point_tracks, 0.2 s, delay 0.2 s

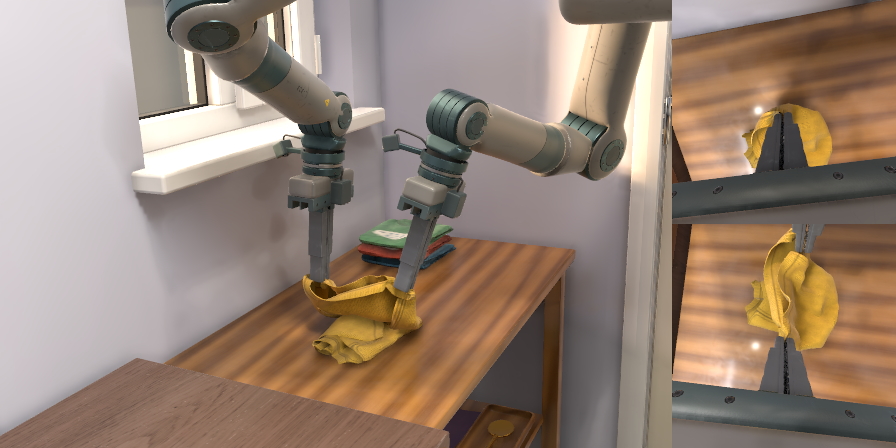R 105 87 1152, -26 92 29, 49 -13 86, 3. L -27 80 1236, -3 97 26, 49 -21 85, 2. Base. Camera 1285, -5 -96 -27
0: (427.7, 207.2, 1.118)
1: (400.9, 282.0, 1.143)
2: (407.0, 279.1, 1.162)
10: (320.7, 200.2, 1.205)
11: (322.0, 270.3, 1.245)
12: (315.2, 273.8, 1.226)
base: (0.000, 0.000, 0.000)

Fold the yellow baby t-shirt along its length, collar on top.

0: (437.7, 187.3, 1.140)
1: (408.7, 260.3, 1.163)
2: (414.0, 258.7, 1.180)
10: (332.1, 183.7, 1.223)
11: (330.0, 253.7, 1.261)
12: (324.0, 256.3, 1.244)
